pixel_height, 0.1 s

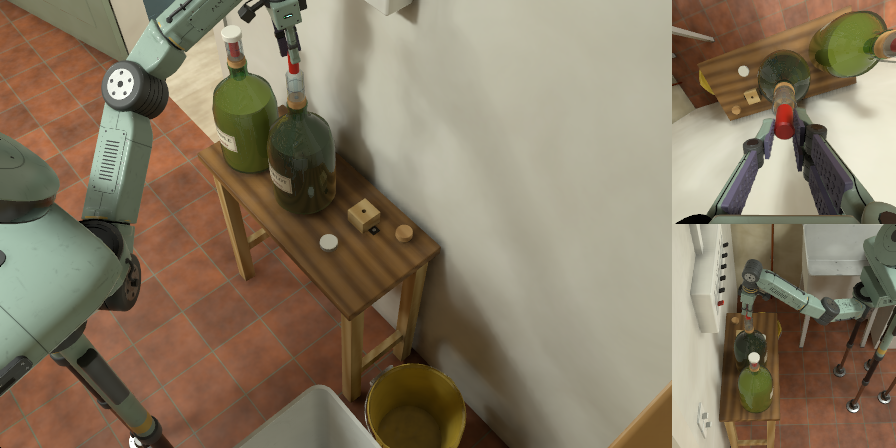R -106 880 1068, 10 99 4, -36 0 93, 21. Base. Camera 1365, -1 82 58, 100 1 0

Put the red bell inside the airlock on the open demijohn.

R291054474500500500479 B500500500
